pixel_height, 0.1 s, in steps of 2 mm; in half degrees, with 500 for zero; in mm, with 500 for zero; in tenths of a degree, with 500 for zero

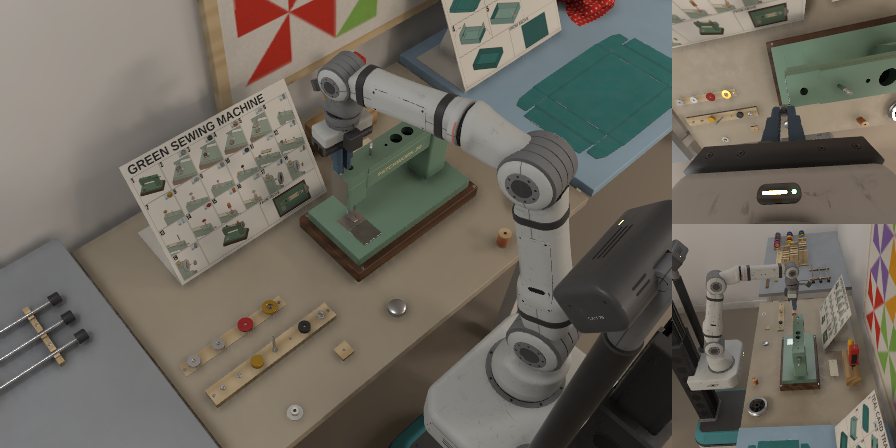R 16 1017 930, 0 100 -1, 81 0 59, 9. Base. Camera 2079, 0 79 61, 100 0 0

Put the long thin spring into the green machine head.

R348154529500492500491
